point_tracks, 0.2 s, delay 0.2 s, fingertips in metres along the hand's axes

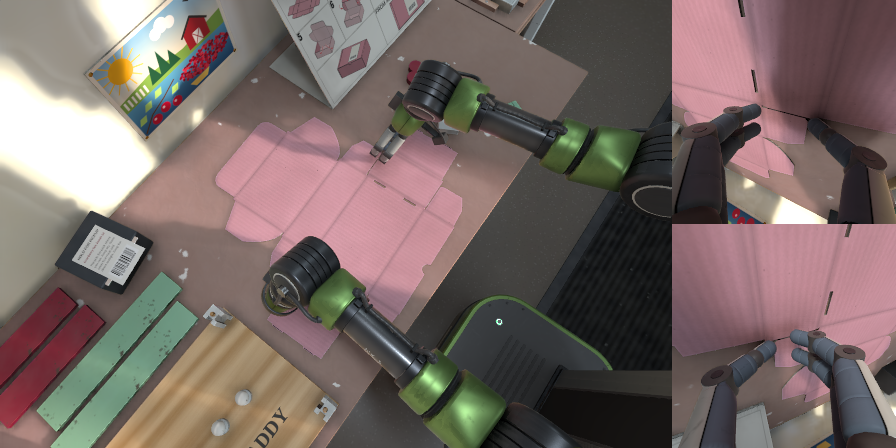R 100 -158 895, -38 45 81, -45 67 -58, 15, tips 0 -17 146, 12 15 146, -12 15 146. L -76 90 812, 3 -14 99, -59 79 13, 51, tips 0 35 146, 12 -33 147, -12 -33 147. Base. Camera 826, -3 -32 -95
0: (412.2, 110.6, 0.798)
1: (385.5, 143.5, 0.905)
2: (379.0, 153.0, 0.885)
3 thumb: (0.000, -0.017, 0.146)
4 index: (0.012, 0.015, 0.146)
5 middle: (-0.012, 0.015, 0.146)
10: (285.8, 288.0, 0.693)
11: (284.4, 284.2, 0.817)
12: (306.1, 255.2, 0.807)
13 thumb: (0.000, 0.035, 0.146)
14 index: (0.012, -0.033, 0.147)
15 middle: (-0.012, -0.033, 0.147)
base: (0.000, 0.000, 0.000)

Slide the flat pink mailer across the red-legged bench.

0: (444.0, 128.0, 0.788)
1: (413.5, 158.7, 0.896)
2: (406.7, 169.3, 0.874)
3 thumb: (0.000, -0.020, 0.147)
4 index: (0.012, 0.015, 0.147)
5 middle: (-0.012, 0.015, 0.147)
10: (315.8, 305.9, 0.686)
11: (310.6, 299.5, 0.810)
12: (333.8, 270.2, 0.800)
13 thumb: (0.000, 0.037, 0.146)
